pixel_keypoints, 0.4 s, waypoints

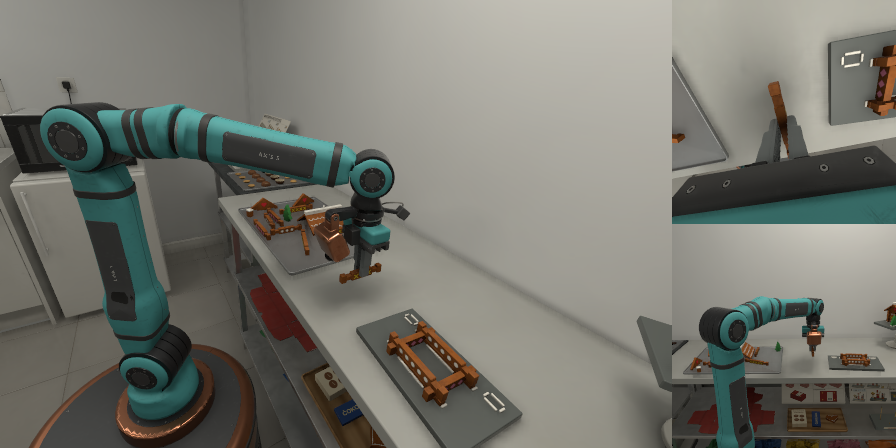R 58 102 691, -5 90 43, 51 39 -77, 11. Camera 473, 5 -91 -42

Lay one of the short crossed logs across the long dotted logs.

R576535323563611332570620340
